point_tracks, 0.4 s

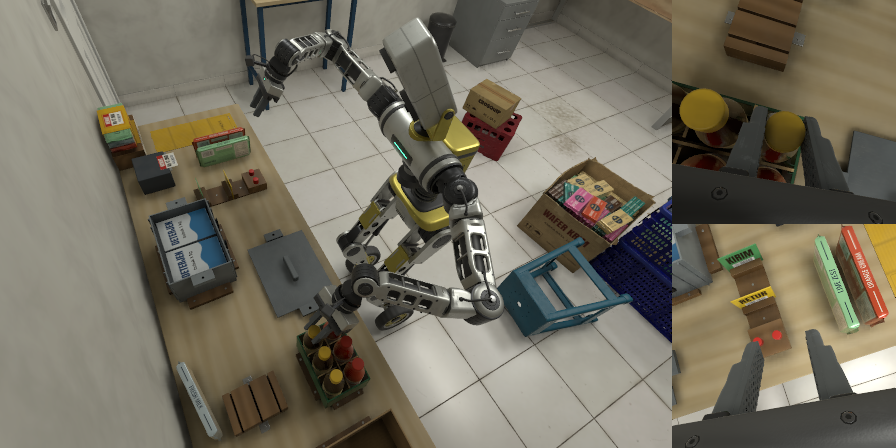R -263 -378 1199, -57 62 54, -34 -78 53, 37. L -57 273 922, -59 69 41, -52 -72 46, 29. Base. Camera 1067, 9 -58 -81
0: (272.2, 77.0, 1.134)
1: (256.8, 113.0, 1.184)
2: (252.8, 102.3, 1.214)
10: (340.9, 302.7, 0.873)
11: (307.6, 323.2, 0.933)
12: (317.2, 339.9, 0.911)
base: (0.000, 0.000, 0.000)

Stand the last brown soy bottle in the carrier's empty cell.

0: (272.2, 77.1, 1.134)
1: (256.8, 113.0, 1.184)
2: (252.8, 102.4, 1.214)
10: (340.8, 303.1, 0.874)
11: (306.1, 321.1, 0.938)
12: (318.6, 342.8, 0.909)
